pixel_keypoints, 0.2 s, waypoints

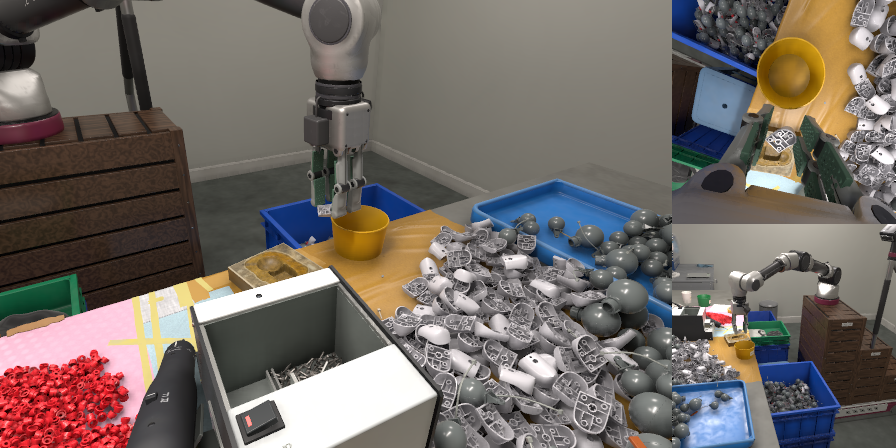R 0 -41 612, -2 87 49, 65 38 -66, 38. Camera 1131, 3 -87 -48

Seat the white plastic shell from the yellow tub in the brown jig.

R463368425464477439465501426
